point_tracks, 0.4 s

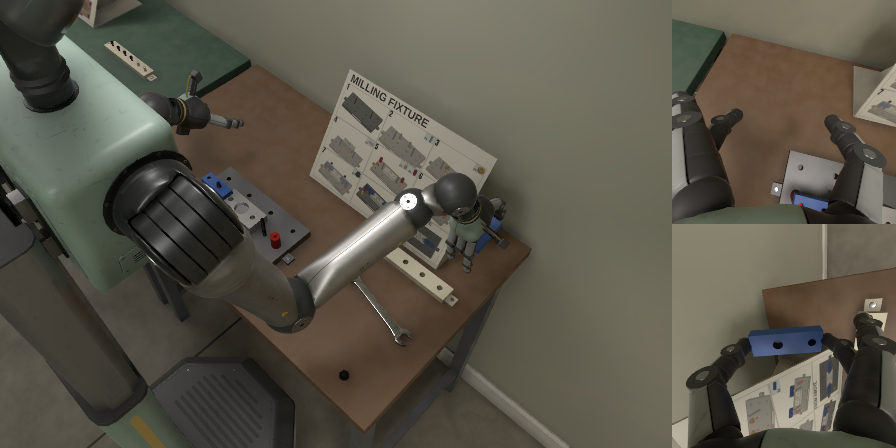R 313 18 1221, 44 30 85, -64 77 6, 80, tips 0 -47 145, 23 83 143, 0 50 147, -23 82 143. L -286 -270 1419, 43 -14 89, 83 44 -34, 97, tips 0 58 145, 23 -99 133, 0 -56 147, -23 -102 129. Base. Camera 1158, 0 -59 -81
0: (469.5, 213.5, 1.120)
1: (498.9, 213.3, 1.218)
2: (467.9, 249.5, 1.224)
3: (0.000, -0.047, 0.145)
4: (0.023, 0.083, 0.143)
5: (0.000, 0.050, 0.147)
6: (-0.023, 0.082, 0.143)
10: (186.2, 111.3, 1.312)
11: (236.9, 122.1, 1.399)
12: (200.5, 104.3, 1.438)
13: (0.000, 0.058, 0.145)
14: (0.023, -0.099, 0.133)
15: (0.000, -0.056, 0.147)
16: (-0.023, -0.102, 0.129)
base: (0.000, 0.000, 0.000)

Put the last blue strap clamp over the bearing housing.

0: (470.7, 214.1, 1.119)
1: (497.6, 216.5, 1.219)
2: (471.2, 247.4, 1.223)
3: (0.000, -0.042, 0.145)
5: (0.000, 0.042, 0.147)
10: (187.1, 111.3, 1.311)
11: (237.8, 122.1, 1.399)
12: (201.3, 104.3, 1.438)
14: (0.023, -0.103, 0.129)
16: (-0.023, -0.102, 0.130)
base: (-0.024, 0.016, 0.000)
